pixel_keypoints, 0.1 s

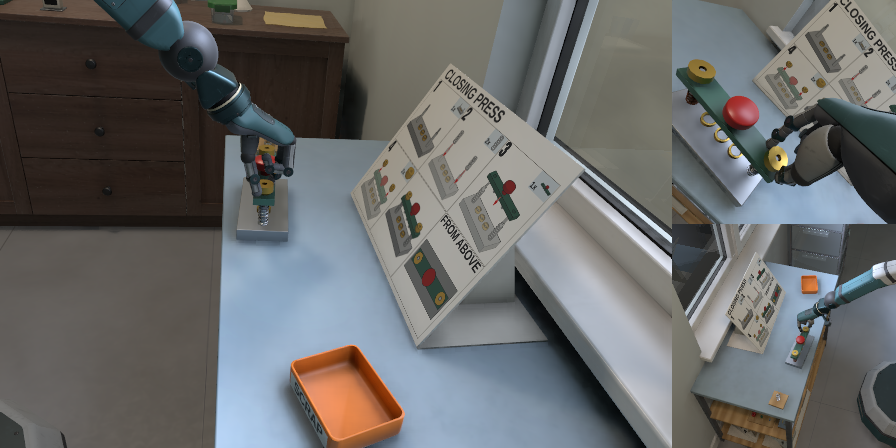R -110 -65 873, -10 85 51, 95 -7 29, 6, tips 0 30 124, 30 57 126, 7 44 71. Camera 502, 10 -85 -51

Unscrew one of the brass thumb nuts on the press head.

R433330501421438500440437501t498497500i501504500m500500500
